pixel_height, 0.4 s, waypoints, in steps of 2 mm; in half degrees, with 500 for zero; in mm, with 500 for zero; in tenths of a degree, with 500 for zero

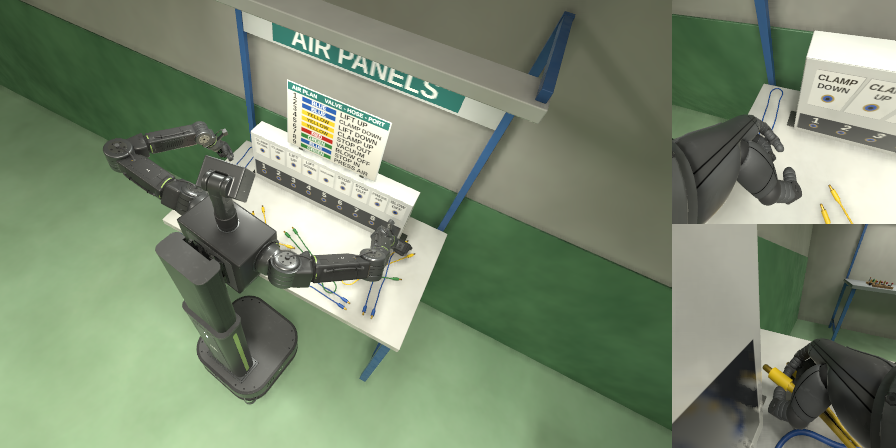R 458 1378 883, 28 83 49, 87 0 -50, 3, tips 16 27 90, 16 48 90, 5 37 57, -8 33 51, -18 34 45. L -335 1160 1146, 56 78 -28, 14 -42 -90, 14, tips 14 -21 90, 14 -58 92, 5 -37 62, -8 -34 55, -18 -33 50. Base. Camera 2212, 8 81 58, 99 -10 0

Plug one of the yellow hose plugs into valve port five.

R403244422500500500497t501516492i502487492m500500497r500501497l500501498 L232158526500500500501t500501500i500500500m500500499r500500500l501500500 B500500500
